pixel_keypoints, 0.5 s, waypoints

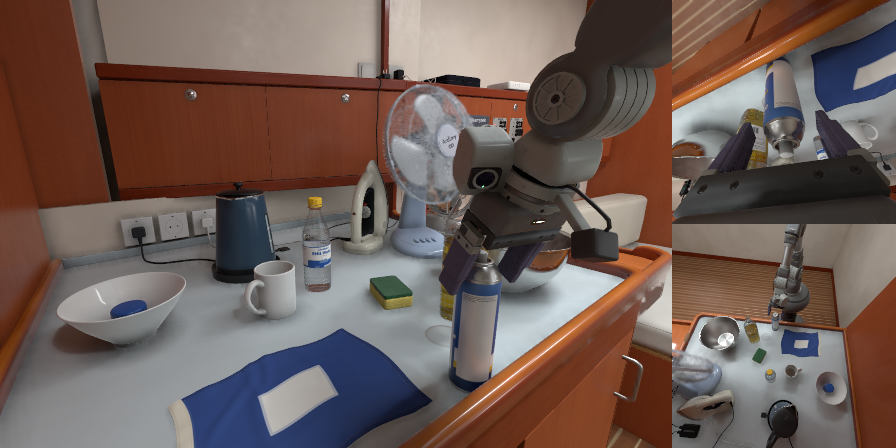R 187 65 410, -12 78 62, -94 10 -31, 85. Camera 331, -2 -97 -25

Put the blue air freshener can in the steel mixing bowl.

R680495535668590528604609530
